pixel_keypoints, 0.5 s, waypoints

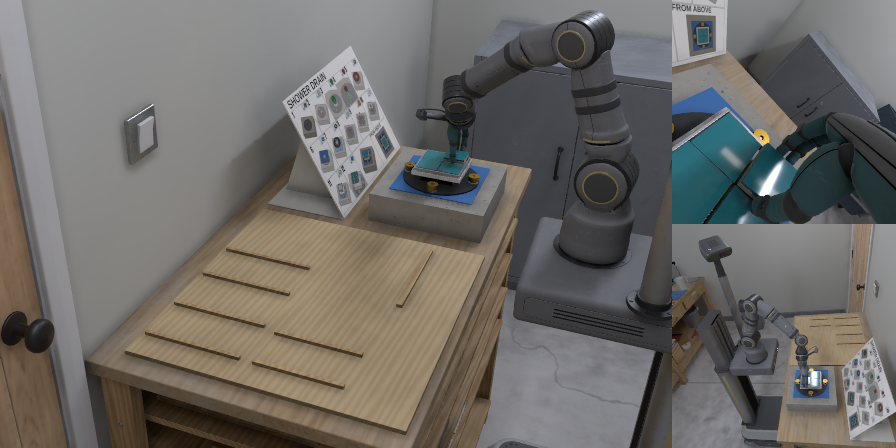R 275 -163 1913, -1 85 52, 35 -48 80, 44, tips 12 11 104, 18 67 106, 3 68 105. Base. Camera 947, 2 -86 -50

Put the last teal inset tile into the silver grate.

R623324501616402504620388498t500510499i500493499m500496499 B500500500
